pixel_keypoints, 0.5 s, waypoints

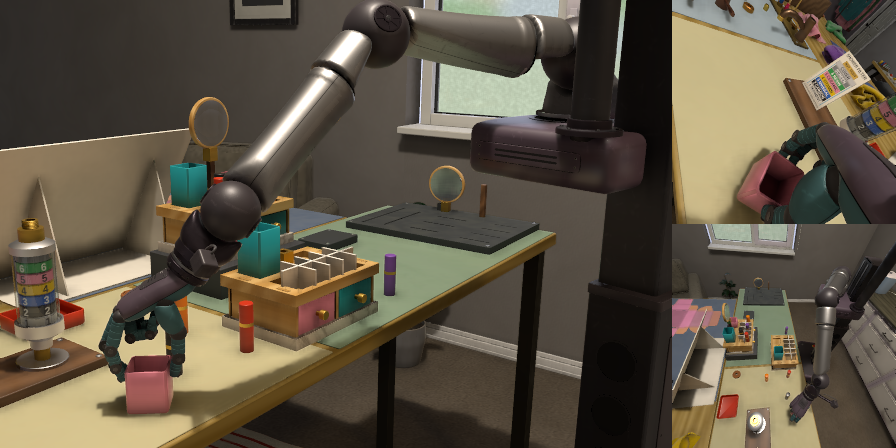R -248 189 958, -1 97 25, -99 2 -10, 49, tips 15 12 125, 24 77 125, 6 77 125, -10 40 64, -21 39 57. Base. Camera 452, 1 -97 -24

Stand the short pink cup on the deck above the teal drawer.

R306559495331689494290690496t501515498i499492499m500491498r500500495l500500496 B500500500
